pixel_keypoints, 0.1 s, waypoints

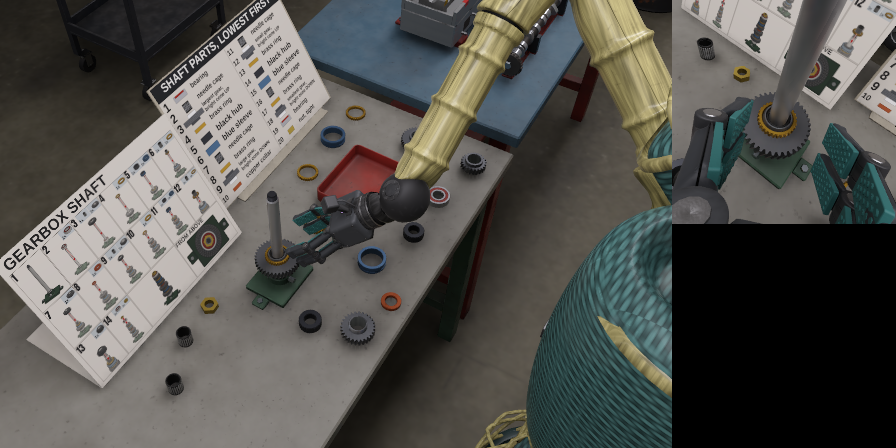R -60 29 1394, -76 32 56, 14 -77 63, 65. Base. Camera 1223, 0 -64 -77

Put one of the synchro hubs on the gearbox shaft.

R556455538510528525504480522 B500500500
